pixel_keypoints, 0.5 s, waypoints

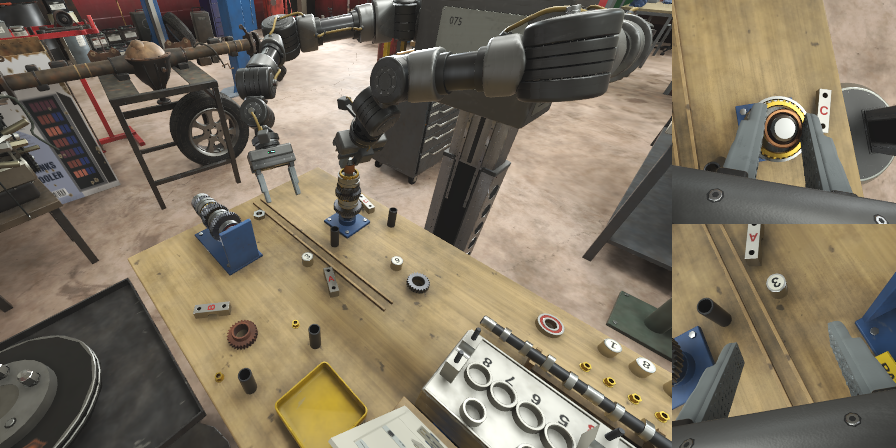R -137 -77 795, 29 95 7, -89 30 -34, 68. L 34 -160 793, -21 29 94, 93 -25 28, 28. Base. Camera 618, 0 -75 -67

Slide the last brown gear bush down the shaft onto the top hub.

R432387500 L526376513519410509506415513 B500500500
